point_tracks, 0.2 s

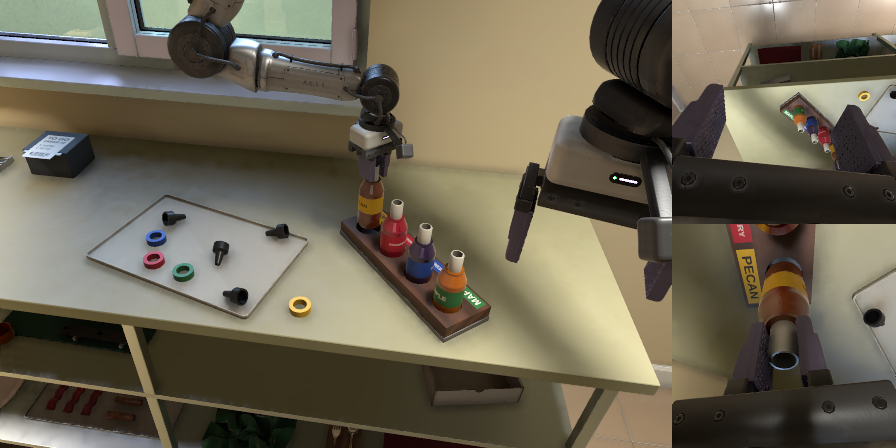R 76 -109 1034, -2 80 60, -79 35 -50, 23. L 199 25 407, -2 80 60, -92 -26 31, 94. Base. Camera 718, 2 -80 -60
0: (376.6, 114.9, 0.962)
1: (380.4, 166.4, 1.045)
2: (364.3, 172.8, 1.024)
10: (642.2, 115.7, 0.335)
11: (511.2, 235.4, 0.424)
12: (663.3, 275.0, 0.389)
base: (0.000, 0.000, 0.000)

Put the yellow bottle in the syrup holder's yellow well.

0: (375.6, 120.0, 0.969)
1: (378.4, 171.2, 1.051)
2: (364.6, 176.8, 1.032)
10: (642.1, 115.9, 0.335)
11: (511.1, 235.5, 0.425)
12: (663.1, 275.2, 0.390)
